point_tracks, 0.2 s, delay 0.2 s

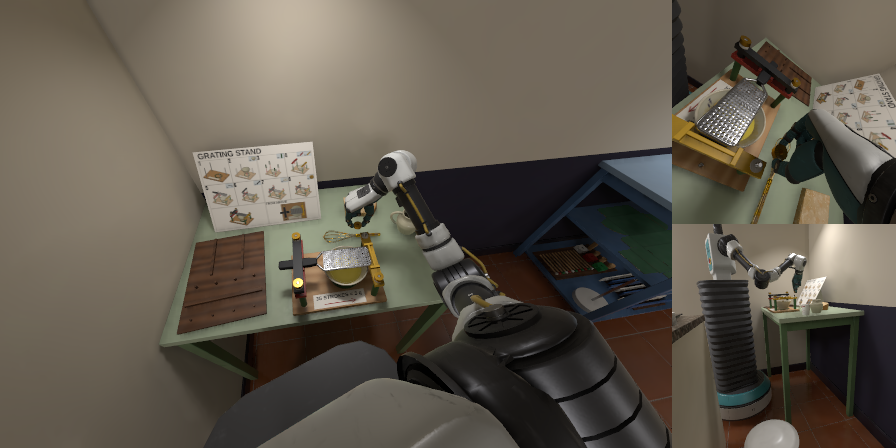R 67 0 707, 2 66 75, -99 9 -6, 11, tips 15 28 124, 15 63 126, 7 45 62, -10 43 56, -22 41 51. Base. Head -26 49. Camera 1548, 0 -66 -75
0: (358.7, 194.1, 0.617)
1: (361.2, 222.5, 0.708)
2: (351.6, 223.4, 0.706)
3: (0.015, 0.028, 0.124)
4: (0.015, 0.063, 0.126)
5: (0.007, 0.045, 0.062)
6: (-0.010, 0.043, 0.056)
7: (-0.022, 0.041, 0.051)
base: (0.000, 0.000, 0.000)
head: (-0.449, 0.849)

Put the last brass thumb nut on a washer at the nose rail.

0: (369.7, 197.7, 0.610)
1: (368.3, 226.0, 0.701)
2: (362.1, 226.8, 0.699)
3: (0.016, 0.040, 0.121)
4: (0.017, 0.051, 0.122)
7: (-0.021, 0.041, 0.051)
